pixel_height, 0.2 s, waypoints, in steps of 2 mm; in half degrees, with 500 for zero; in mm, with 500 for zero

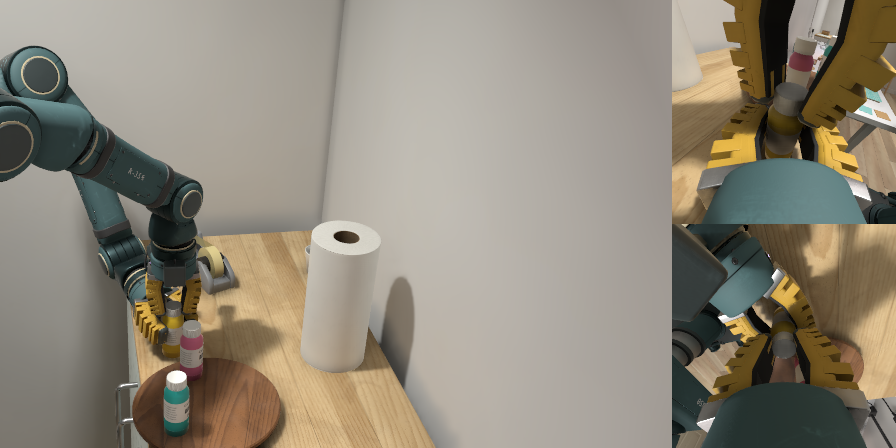R -190 728 1040, 0 100 0, 98 0 22, 21. L -188 772 1037, 61 18 -77, -79 0 -62, 31. Camera 1725, 5 47 88, 99 -10 0

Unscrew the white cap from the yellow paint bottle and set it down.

R172307495500498500484 L173327476500500500469
